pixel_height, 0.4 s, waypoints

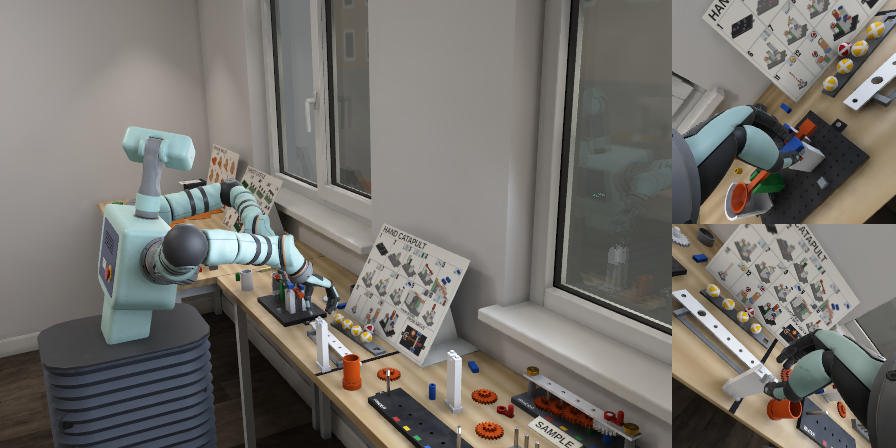R -60 653 1517, 0 100 0, 91 0 42, 31, tips 12 17 105, 18 61 105, 4 61 105. L -164 706 1854, -5 100 -7, -92 -8 -37, 11, tips 13 -28 104, 18 -52 103, 4 -51 102. Base. Camera 816, -1 27 96, 100 3 0

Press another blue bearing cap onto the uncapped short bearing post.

R319309163500500500501t500500500m500501501 L289282108500500500489t500486495i500506498m500505497 B500500500
